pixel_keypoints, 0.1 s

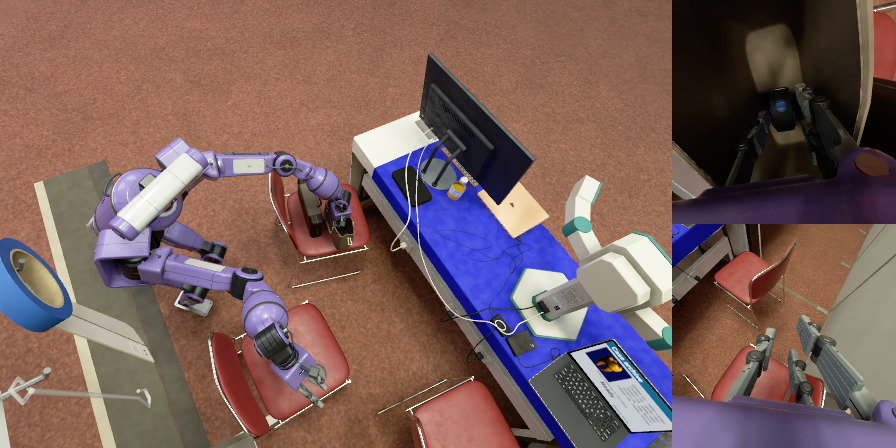R -55 471 1025, 42 74 53, -65 65 -40, 27. L 11 -8 1902, -9 45 89, -95 22 -21, 44. Camera 2215, 9 -45 -89

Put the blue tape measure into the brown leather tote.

R460713500 L503479496
